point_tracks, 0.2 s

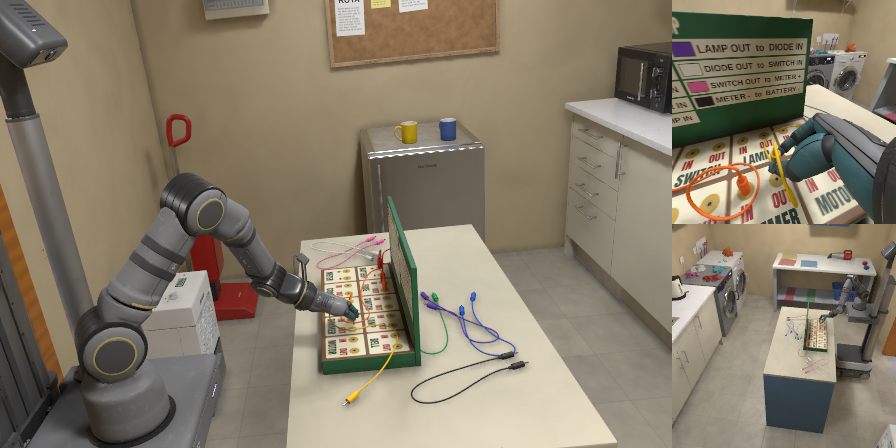R 36 204 1298, 48 42 77, 78 19 -59, 2, tips 11 28 105, 13 48 106, 6 38 53. Base. Camera 756, -9 -92 -37
0: (324.6, 296.0, 1.205)
1: (346.9, 311.5, 1.305)
2: (354.8, 314.3, 1.291)
3: (0.011, 0.028, 0.105)
4: (0.013, 0.048, 0.106)
5: (0.006, 0.038, 0.053)
base: (0.000, 0.000, 0.000)

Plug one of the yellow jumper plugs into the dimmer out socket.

0: (324.5, 299.0, 1.211)
1: (346.7, 314.5, 1.310)
2: (353.8, 317.2, 1.298)
3: (0.013, 0.038, 0.102)
4: (0.014, 0.039, 0.103)
